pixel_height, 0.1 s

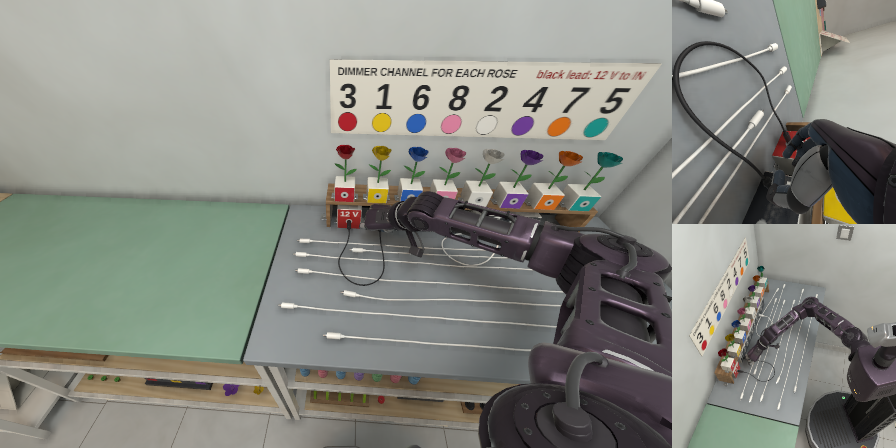R 111 487 503, 15 81 56, -98 3 22, 9, tips 15 24 90, 15 55 92, 5 36 62, -8 34 55, -18 33 50. Base. Camera 543, 0 68 73, 100 0 0

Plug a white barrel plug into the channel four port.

R375230062492514512500t500499500i500500500m500500500r500500500l500500500 B500500500
